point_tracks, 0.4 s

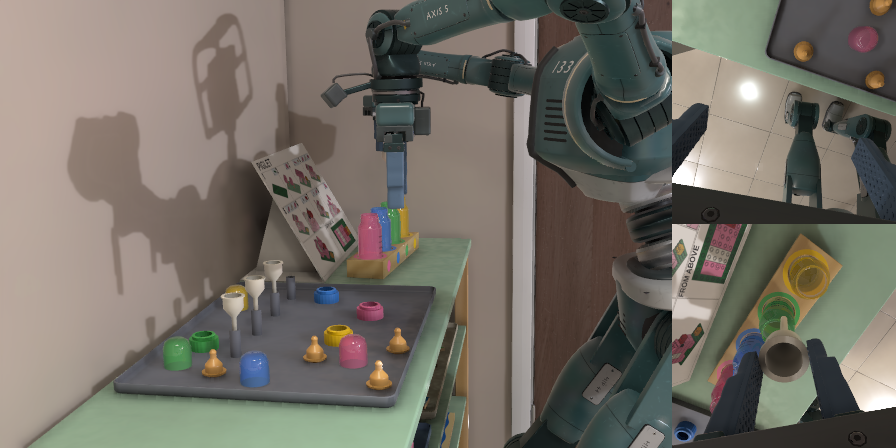R 124 -187 2048, 2 98 18, 88 -10 46, 35. L 83 -43 1153, 3 98 19, 11 -19 98, 110. Base. Camera 468, -3 -98 -19
0: (386.4, 94.0, 2.027)
1: (377.1, 145.4, 2.035)
2: (396.8, 144.0, 2.061)
10: (395.2, 101.4, 1.130)
11: (398.7, 184.3, 1.216)
12: (394.6, 198.9, 1.089)
base: (0.000, 0.000, 0.000)

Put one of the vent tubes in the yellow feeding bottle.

0: (395.1, 96.6, 2.067)
1: (386.4, 146.9, 2.077)
2: (404.9, 145.5, 2.101)
10: (395.2, 101.7, 1.130)
11: (398.7, 184.6, 1.216)
12: (394.6, 199.3, 1.089)
